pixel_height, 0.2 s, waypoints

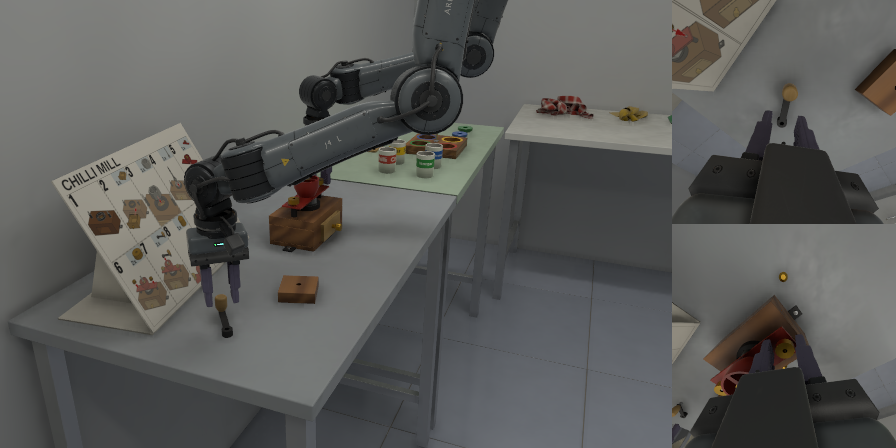R -42 466 1397, -1 100 0, 77 0 64, 33. L -196 519 929, 0 100 0, 95 0 31, 34. Base. Camera 581, 0 38 92, 100 0 0

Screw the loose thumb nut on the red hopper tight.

R317179114500445500500 L221294062 B500500500
